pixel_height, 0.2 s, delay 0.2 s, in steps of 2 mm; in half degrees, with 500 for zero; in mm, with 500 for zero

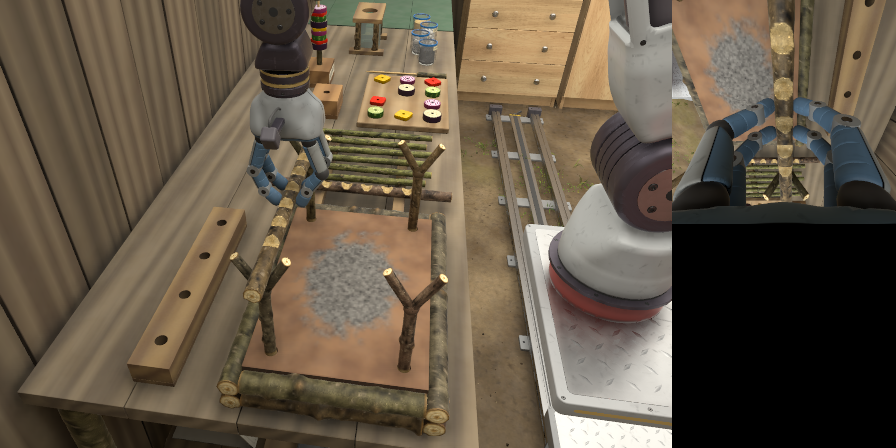R -60 426 621, 0 100 0, -99 0 15, 17, tips 19 -16 147, 18 17 147, -18 17 146, -18 -17 146. Camera 1435, 0 62 79, 100 0 0

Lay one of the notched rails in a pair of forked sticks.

R291188504500500500505t500496500i500504500m500504500r500496500
